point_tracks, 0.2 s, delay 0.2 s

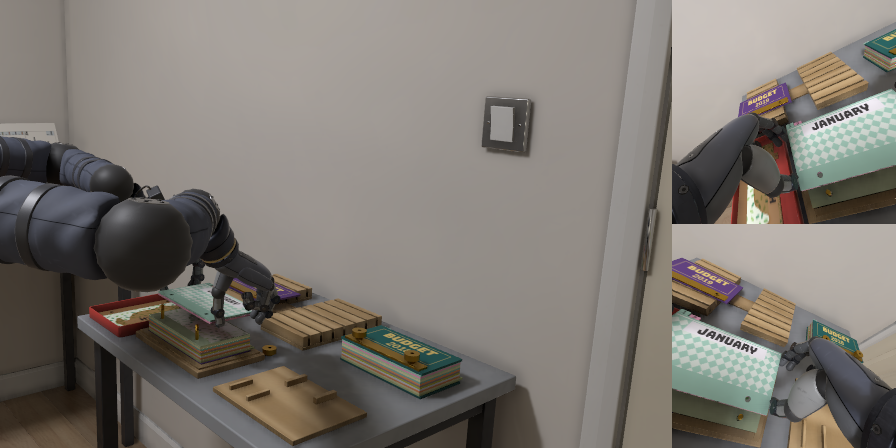R -158 152 1145, -17 92 36, 84 -6 55, 50, tips 15 14 124, 23 79 125, 6 79 125, -10 40 66, -21 39 59. L -290 114 1293, 10 99 6, -66 11 -74, 50, tips 15 -14 124, 24 -79 125, 6 -79 125, -10 -40 66, -22 -39 60. Base. Camera 482, 4 -98 -21
0: (247.7, 249.5, 1.101)
1: (218.9, 318.4, 1.126)
2: (257.9, 312.7, 1.164)
3: (0.015, 0.014, 0.124)
4: (0.023, 0.079, 0.125)
5: (0.006, 0.079, 0.125)
6: (-0.010, 0.040, 0.066)
7: (-0.021, 0.039, 0.059)
10: (171.0, 220.0, 1.285)
11: (162.6, 287.7, 1.267)
12: (193.7, 280.9, 1.319)
13: (0.015, -0.014, 0.124)
14: (0.024, -0.079, 0.125)
15: (0.006, -0.079, 0.125)
16: (-0.010, -0.040, 0.066)
17: (-0.022, -0.039, 0.060)
base: (0.000, 0.000, 0.000)

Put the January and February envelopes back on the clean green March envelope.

0: (237.6, 251.0, 1.092)
1: (207.9, 320.3, 1.116)
2: (248.7, 314.4, 1.155)
3: (0.021, 0.013, 0.124)
4: (0.024, 0.079, 0.125)
5: (0.006, 0.080, 0.125)
10: (162.9, 221.7, 1.272)
11: (154.3, 290.1, 1.253)
12: (186.3, 283.1, 1.306)
13: (0.022, -0.014, 0.125)
14: (0.023, -0.079, 0.125)
16: (-0.010, -0.041, 0.067)
17: (-0.021, -0.040, 0.059)
